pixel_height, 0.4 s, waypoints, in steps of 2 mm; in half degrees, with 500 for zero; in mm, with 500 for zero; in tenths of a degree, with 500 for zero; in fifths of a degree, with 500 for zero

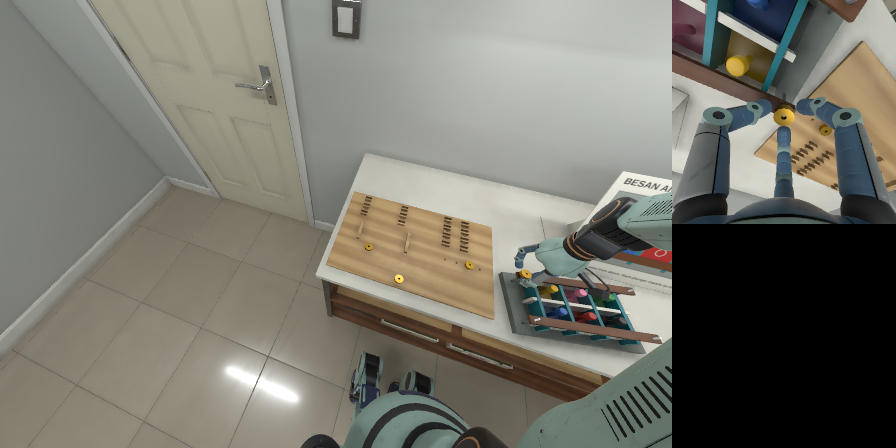R 521 585 213, 1 100 0, -98 0 21, 34, tips 0 -25 146, 22 13 147, -22 13 146. Base. Head 19 58. Camera 1473, 0 84 54, 100 0 0

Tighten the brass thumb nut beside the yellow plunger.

R527272444500414499499t500501500i500500500m500500501 B500500500
